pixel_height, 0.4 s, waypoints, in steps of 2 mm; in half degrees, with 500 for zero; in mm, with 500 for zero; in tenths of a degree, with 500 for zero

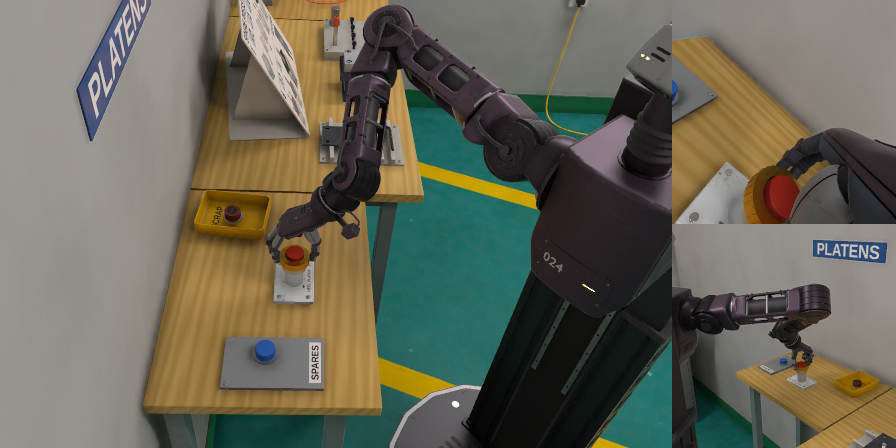R -23 829 762, 0 100 -1, -100 0 0, 50, tips 13 10 105, 20 72 105, 5 72 105, -8 36 47, -19 35 43. Base. Camera 1758, 4 70 71, 100 -6 0

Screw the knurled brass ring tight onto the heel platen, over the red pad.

R294254464501453501514t500491500i500507500m500508500r500500501l501498502 B500500500
